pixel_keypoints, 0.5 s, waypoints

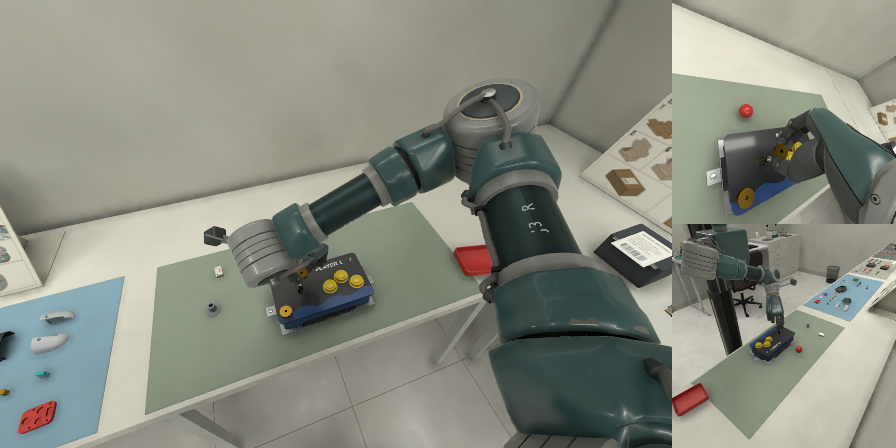R -72 100 594, 1 69 72, 36 -67 64, 16, tips 14 31 124, 24 63 125, 5 63 125, -10 43 56, -22 42 51. Base. Head -20 46. Camera 606, 0 -70 -72

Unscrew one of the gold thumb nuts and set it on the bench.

R399579458412637472418623456t502516495i499492498m501493498r500500500l500500500 B500500500
